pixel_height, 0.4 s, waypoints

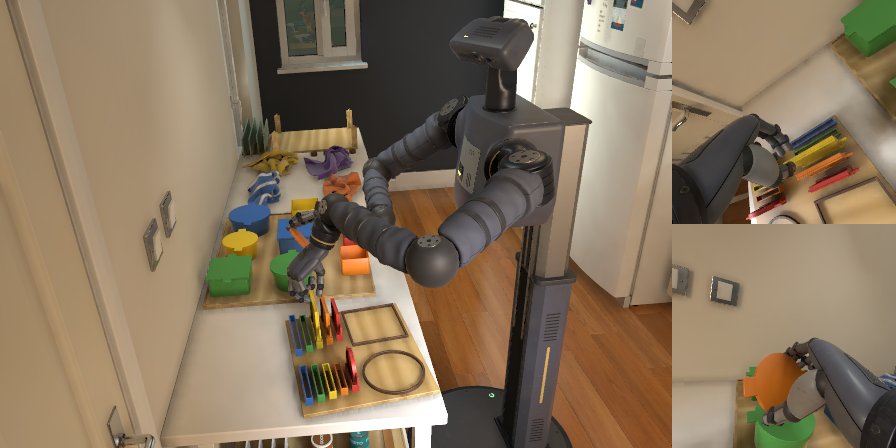R -128 730 1357, -75 62 -22, -65 -63 42, 88, tips 15 -4 125, 21 99 125, 4 99 126, -12 94 122, -28 95 107. L -97 744 1116, 19 98 -1, 95 -18 24, 15, tips 15 -32 124, 24 -62 125, 6 -61 125, -10 -41 66, -21 -39 59. Base. Camera 894, -2 45 89, 100 5 0

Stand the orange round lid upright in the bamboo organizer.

R294248172495498519485t501548496i498469501m502485500r501496500l500500500 L293261205511494484515t500507500i500493500m500492499r500500500l500500500 B500500500
